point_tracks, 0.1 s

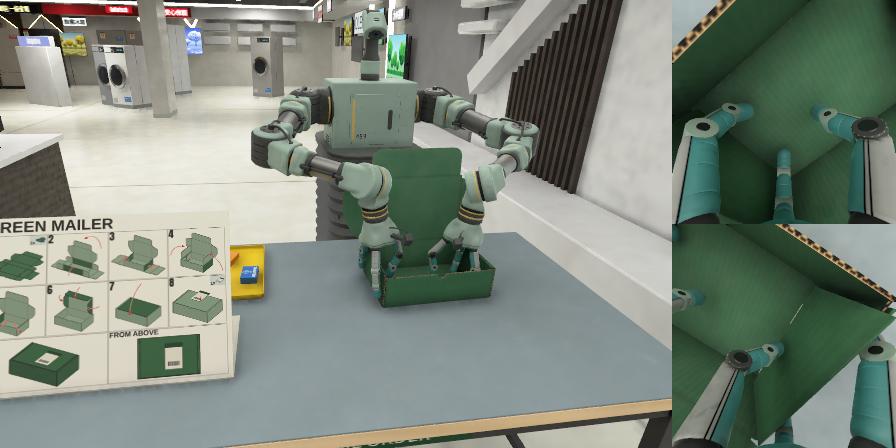R 120 119 1037, 19 89 42, -96 25 -10, 98, tips 0 -9 148, 70 41 147, -71 41 147. L 289 127 1076, -20 91 37, -98 -16 -13, 71, tips 0 42 146, 39 -24 148, -37 -22 148. Base. Camera 553, 2 -92 -39
0: (377.0, 228.2, 0.987)
1: (407.3, 265.4, 1.043)
2: (361.1, 278.2, 1.031)
3: (0.000, -0.009, 0.148)
4: (0.070, 0.041, 0.147)
5: (-0.071, 0.041, 0.147)
10: (464.1, 230.2, 1.032)
11: (432.2, 270.4, 1.070)
12: (466.3, 275.7, 1.082)
13: (0.000, 0.042, 0.146)
14: (0.039, -0.024, 0.148)
15: (-0.037, -0.022, 0.148)
base: (0.000, 0.000, 0.000)

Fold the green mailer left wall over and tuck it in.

0: (376.9, 228.2, 0.987)
1: (406.8, 265.6, 1.043)
2: (361.4, 278.1, 1.032)
3: (0.000, -0.006, 0.147)
4: (0.070, 0.040, 0.147)
10: (464.8, 231.4, 1.033)
11: (431.8, 271.2, 1.071)
12: (467.4, 276.9, 1.084)
14: (0.045, -0.028, 0.149)
15: (-0.037, -0.023, 0.148)
